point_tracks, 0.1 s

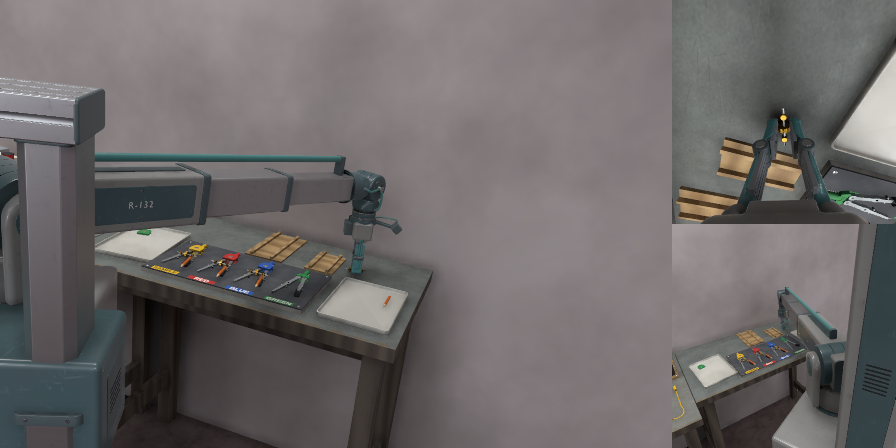R 55 114 1565, -12 94 31, 6 32 -94, 15. Base. Camera 607, 13 -94 -31
0: (361.3, 223.4, 1.527)
1: (354.8, 262.6, 1.581)
2: (356.0, 267.6, 1.548)
base: (0.000, 0.000, 0.000)

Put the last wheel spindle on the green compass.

0: (360.4, 217.3, 1.517)
1: (354.1, 257.3, 1.568)
2: (354.9, 261.5, 1.540)
